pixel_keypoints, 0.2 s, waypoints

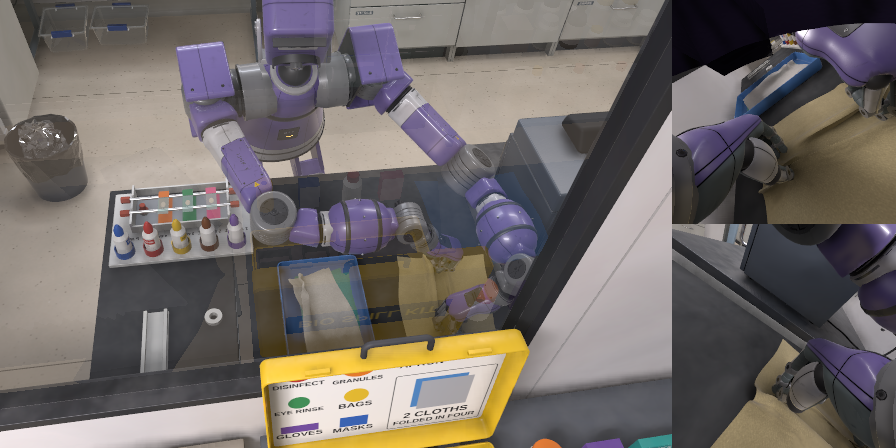R 250 103 1440, -4 64 77, 99 -8 12, 0, tips 16 46 122, 25 49 125, 6 45 122, -10 43 56. L 270 222 1340, -4 65 76, 99 -8 12, 26, tips 15 -40 125, 21 -82 125, 4 -81 126, -13 -47 122. Base. Camera 1169, 5 -64 -76

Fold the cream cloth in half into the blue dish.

R610518502596564502604563502t502520490i495485493m499492495r500499500 L628602502626645502609647503t500494499i500500500m500499500r500500500 B500500500
